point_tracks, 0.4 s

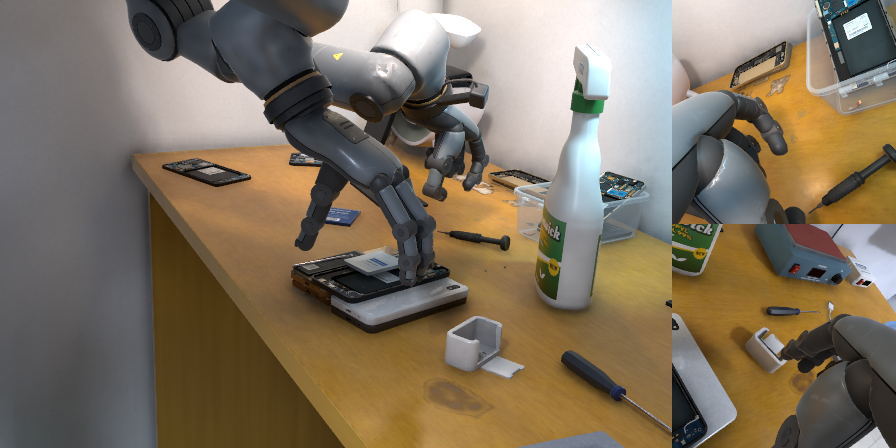R 24 24 812, -3 94 33, 90 17 -40, 96, tips 17 -13 122, 29 106 123, 6 107 125, -18 107 121. L 150 -40 1121, -4 94 33, -55 25 -79, 28, tips 17 -15 110, 27 -75 109, 6 -44 75, -13 -40 67. Base. Camera 377, 4 -95 -32
0: (366.6, 123.0, 0.773)
1: (306.2, 237.2, 0.835)
2: (418.7, 259.5, 0.789)
3: (0.017, -0.013, 0.122)
4: (0.029, 0.106, 0.123)
5: (0.006, 0.107, 0.125)
6: (-0.018, 0.107, 0.121)
10: (458.1, 101.2, 1.082)
11: (441.9, 196.8, 1.102)
12: (458.5, 188.4, 1.140)
13: (0.017, -0.015, 0.110)
14: (0.027, -0.075, 0.109)
15: (0.006, -0.044, 0.075)
16: (-0.013, -0.040, 0.067)
base: (0.000, 0.000, 0.000)

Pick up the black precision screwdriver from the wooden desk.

0: (366.7, 123.2, 0.772)
1: (306.2, 237.4, 0.835)
2: (418.8, 259.8, 0.789)
10: (465.4, 129.2, 1.075)
11: (453.9, 224.1, 1.099)
12: (462.3, 216.3, 1.130)
13: (0.017, -0.022, 0.108)
14: (0.026, -0.066, 0.109)
15: (0.006, -0.043, 0.074)
16: (-0.013, -0.041, 0.066)
